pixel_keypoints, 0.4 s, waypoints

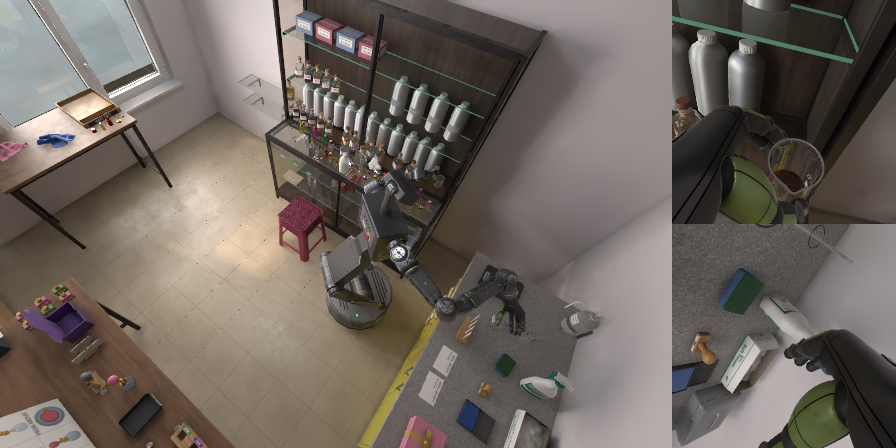R 734 448 1329, -38 90 -22, 80 44 41, 96, tips 15 -12 123, 21 106 124, 4 106 125, -13 107 122, -28 104 102. L 637 -269 1906, 68 53 51, -20 80 -56, 44, tips 15 -16 124, 23 -75 125, 6 -75 125, -10 -43 56, -22 -42 51. Base. Camera 1688, 4 -56 -83

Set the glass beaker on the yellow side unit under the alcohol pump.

R674613499659646500675658500 L591416500601438503601431497t501479496i499511498m500509497r500500500l500500500 B528495353
